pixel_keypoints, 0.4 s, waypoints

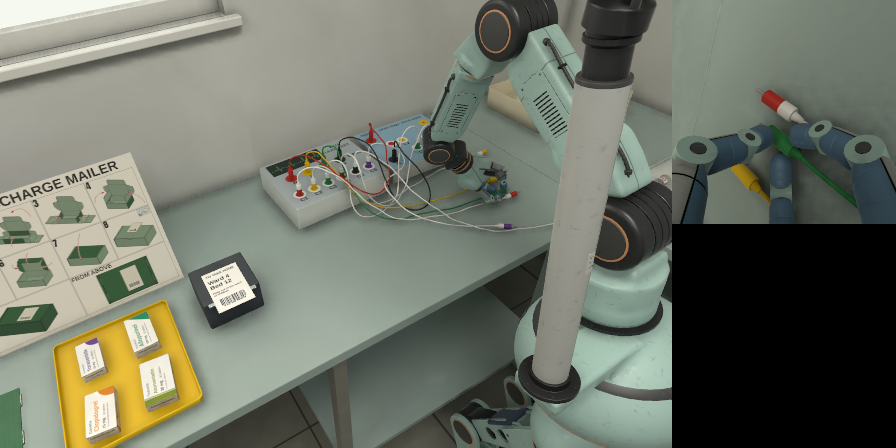R 424 -88 1242, 74 39 55, -64 67 37, 16, tips 0 -18 147, 15 5 145, -14 5 145. Base. Camera 785, -6 -75 -65

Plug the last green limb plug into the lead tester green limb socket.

R633419502662445504656454499t500500499i483495491m517494492 B500500500
